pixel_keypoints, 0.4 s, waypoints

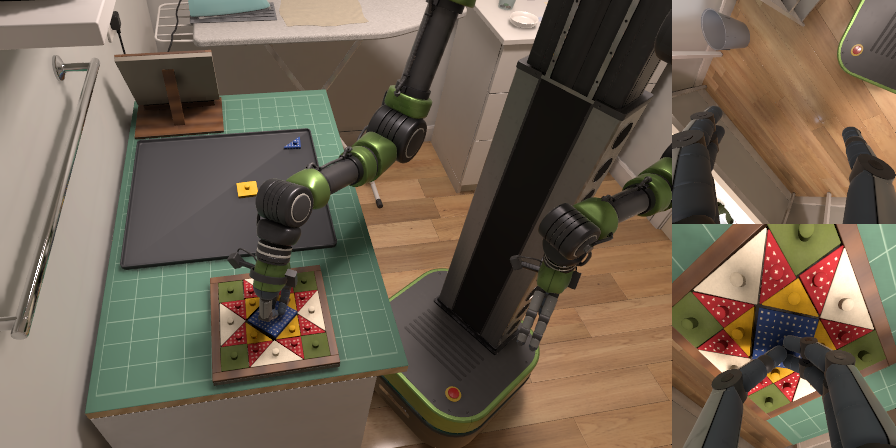R -118 165 967, -4 68 73, 30 -69 66, 0, tips 0 -6 145, 12 8 147, -12 5 146. L 400 201 1002, -16 92 37, 53 -23 82, 126, tips 0 75 145, 12 -74 147, -12 -74 147. Base. Camera 870, 5 -68 -73

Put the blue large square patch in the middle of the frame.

R435572502436636502440623502t500498500i500500499m500503500 L717570500705628500690671500 B500500500
